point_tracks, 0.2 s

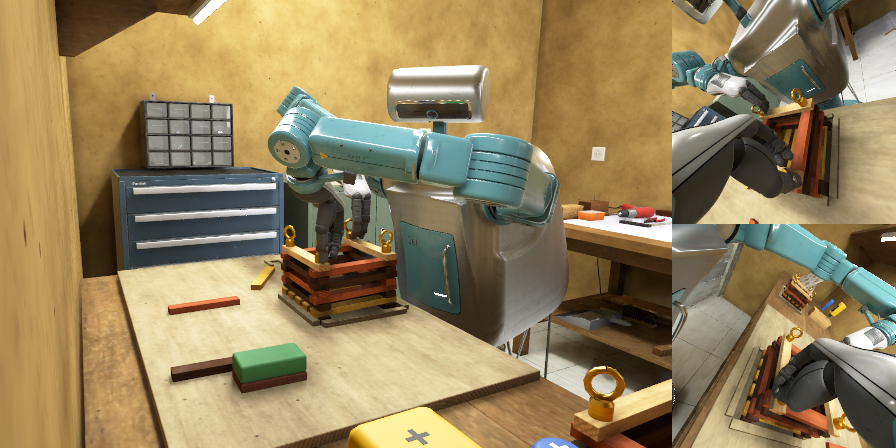R 45 16 1033, -2 99 17, 19 17 -97, 0, tips 18 45 122, 21 58 124, 4 60 125. L -14 49 850, -2 98 18, -31 16 -94, 21, tips 15 -28 125, 21 -63 125, 4 -64 125. Base. Camera 338, 1 -98 -18
0: (357.9, 173.1, 1.013)
1: (355.4, 229.7, 1.043)
2: (357.6, 231.5, 1.024)
3: (0.018, 0.045, 0.122)
4: (0.021, 0.058, 0.124)
5: (0.004, 0.060, 0.125)
10: (327.7, 181.9, 0.829)
11: (322.8, 254.2, 0.831)
12: (330.5, 249.0, 0.869)
13: (0.015, -0.028, 0.125)
14: (0.021, -0.063, 0.125)
15: (0.004, -0.064, 0.125)
base: (0.000, 0.000, 0.000)

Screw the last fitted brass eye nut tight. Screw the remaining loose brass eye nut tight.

0: (356.5, 173.8, 1.014)
1: (352.1, 228.7, 1.062)
2: (358.0, 233.8, 1.008)
3: (0.015, 0.020, 0.124)
4: (0.021, 0.073, 0.125)
5: (0.004, 0.073, 0.125)
10: (327.2, 182.0, 0.829)
11: (320.4, 255.6, 0.822)
12: (332.0, 247.8, 0.879)
13: (0.014, -0.018, 0.124)
14: (0.021, -0.073, 0.125)
15: (0.005, -0.075, 0.125)
